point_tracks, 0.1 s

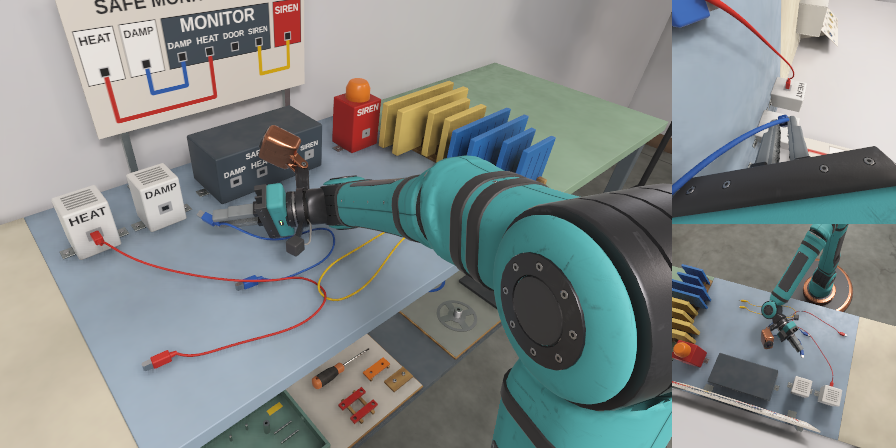R -203 -10 816, -99 13 5, -10 -46 -88, 12. Camera 579, 4 -78 -62
0: (287.5, 209.0, 0.810)
1: (223.7, 221.7, 0.830)
2: (217.9, 213.2, 0.802)

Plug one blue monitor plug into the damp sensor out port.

0: (282.1, 210.3, 0.807)
1: (218.6, 219.0, 0.831)
2: (213.9, 209.6, 0.810)
